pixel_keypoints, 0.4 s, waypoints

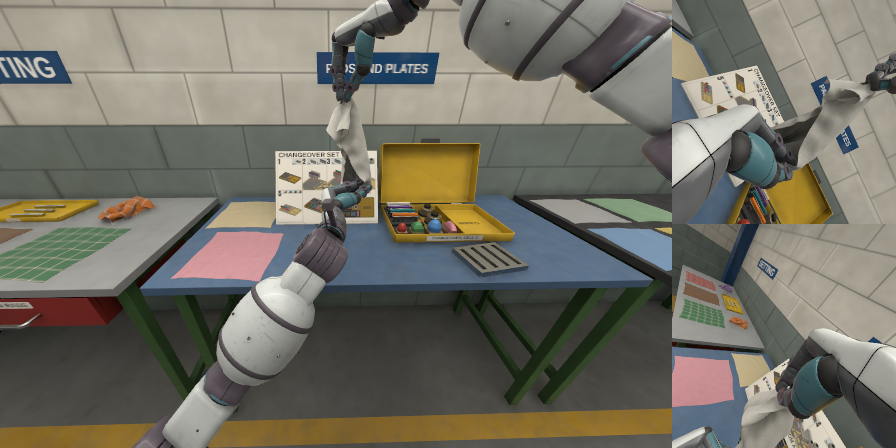R 19 -302 522, -20 76 62, -73 -54 42, 0, tips 20 52 151, 28 64 154, 5 62 154. L 73 -97 608, 79 -44 43, 60 39 -70, 0, tips 21 -50 154, 34 -62 155, 7 -61 154. Base. Camera 1301, 0 -88 -48

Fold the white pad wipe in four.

R521203500t504519492i501485494m501493496 L490471500529446500524443500t503471488i494519492m500508496 B500500500
